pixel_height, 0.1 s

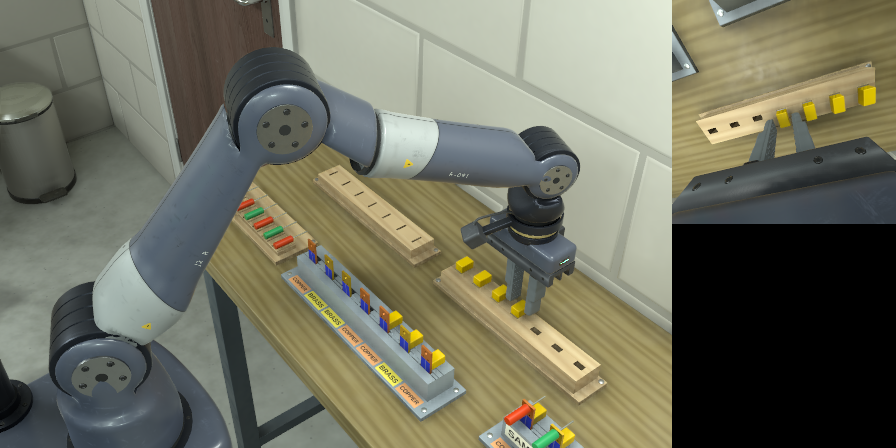R 222 768 785, 0 100 0, -57 0 82, 25. Base. Camera 827, -3 62 78, 100 4 0

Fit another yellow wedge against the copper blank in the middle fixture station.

R521301051500500500500 B500500500
